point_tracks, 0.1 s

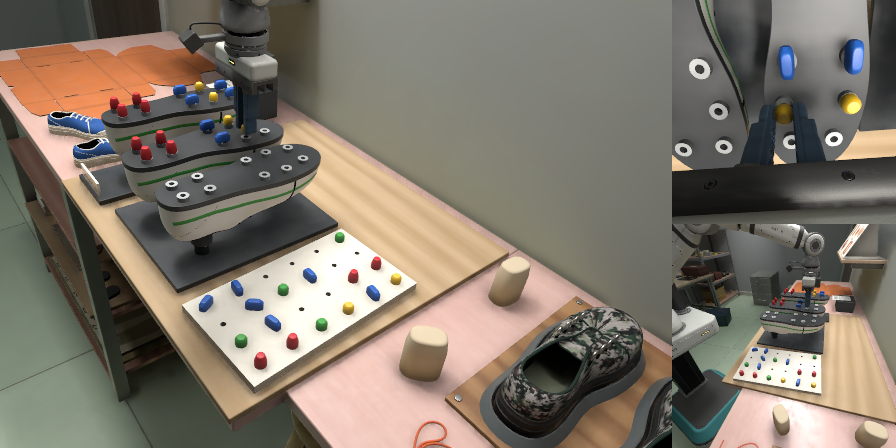R -150 -168 860, -9 81 58, -63 -50 59, 15. Camera 558, 9 -80 -59
0: (244.6, 50.2, 0.790)
1: (250.7, 126.3, 0.850)
2: (239.7, 118.3, 0.870)

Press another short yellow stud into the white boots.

0: (244.6, 55.1, 0.794)
1: (248.3, 128.8, 0.858)
2: (242.0, 124.1, 0.870)
